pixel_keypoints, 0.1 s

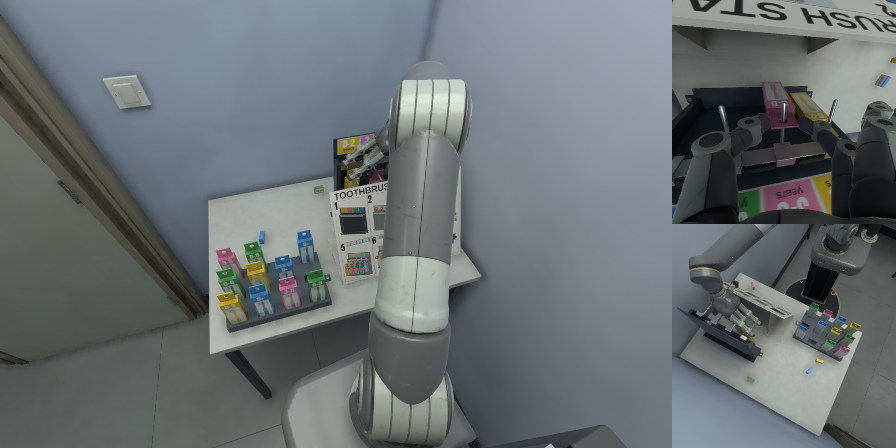R 141 -173 944, -25 60 76, -93 6 -36, 36, tips 0 -30 176, 30 112 167, 0 28 178, -30 113 166. Base. Head -23 49. Camera 819, 0 -66 -75

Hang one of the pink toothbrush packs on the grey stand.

R555369512545414508535414514t500502499i500506495m500496499r500502499 E501500
